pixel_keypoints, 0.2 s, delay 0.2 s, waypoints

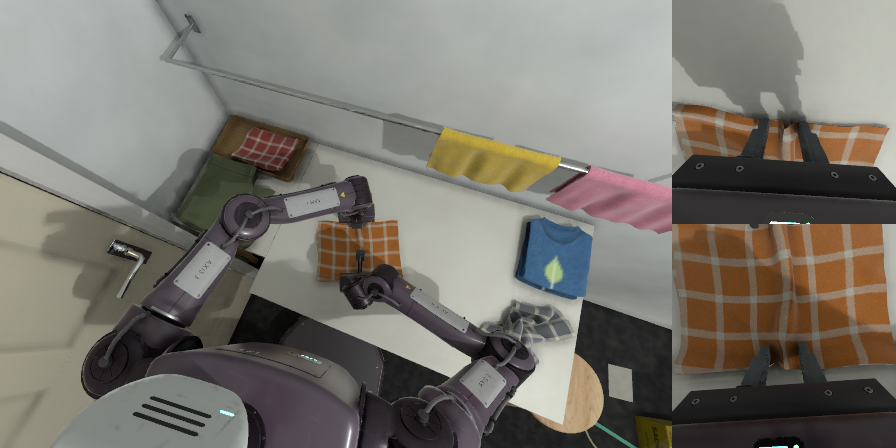R 74 164 967, 8 -4 100, 100 -4 -8, 36. L 72 -2 1026, 9 32 94, 100 -3 -8, 38. Base. Camera 988, -9 -32 -94

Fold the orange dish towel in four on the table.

R522588502515575502530575502 L519479503526498504513499503 B500500500
